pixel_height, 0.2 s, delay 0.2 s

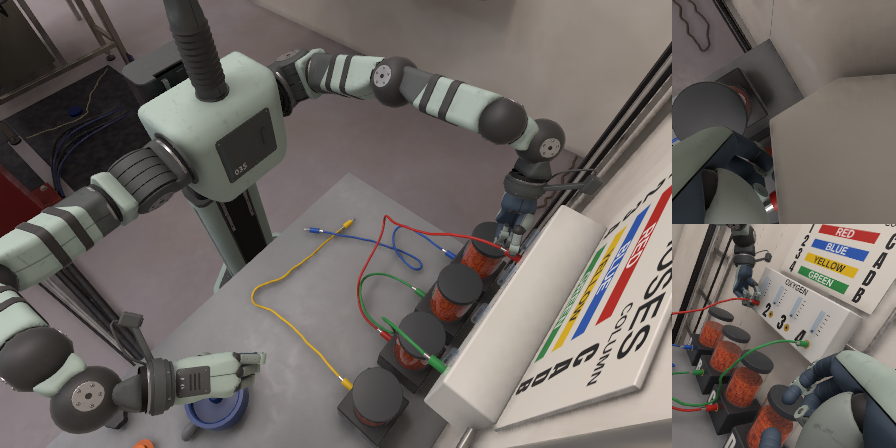R -146 576 148, 33 85 40, 94 -33 -8, 13, tips 14 21 90, 14 58 91, 5 37 62, -8 34 55. L 290 591 314, -28 41 -87, -21 -91 -36, 2, tips 11 -28 90, 15 -49 92, 6 -38 53, -8 -36 47. Base. Camera 861, -2 83 55, 100 3 0

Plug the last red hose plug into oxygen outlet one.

R248357283500500500501t500500500i499500500m500500500r500500500 L508257269500500500502t501501500i500499500m500500500r500500500 B500500500
